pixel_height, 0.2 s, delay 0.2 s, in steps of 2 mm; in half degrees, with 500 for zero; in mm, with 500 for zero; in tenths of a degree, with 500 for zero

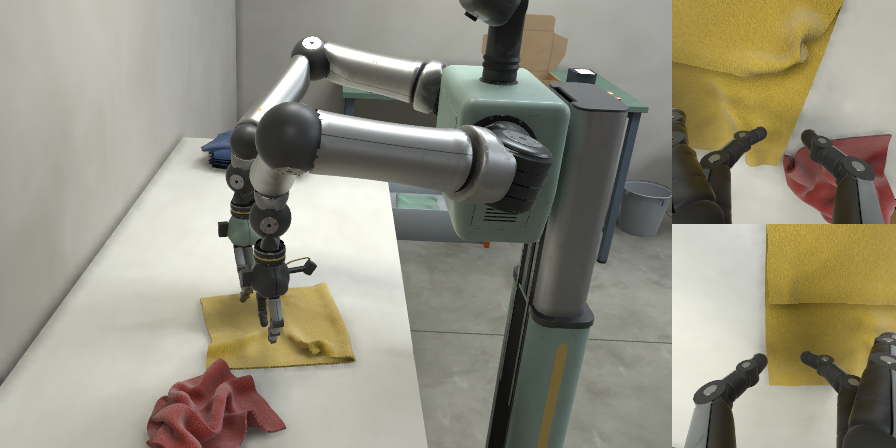R -170 751 1375, 0 100 0, 36 0 -93, 37, tips 0 -28 145, 23 100 131, 0 27 146, -23 101 131. L -98 745 1151, -1 100 0, 37 0 -93, 39, tips 0 29 145, 23 -102 129, 0 -27 147, -23 -102 129. Base. Camera 1625, 2 41 91, 100 -5 0

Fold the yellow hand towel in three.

R223278434500500500501t500500500i500503497m500500500r500502498 L238330437500500500499t500500500i500500500m500500500r500500500 B500500500
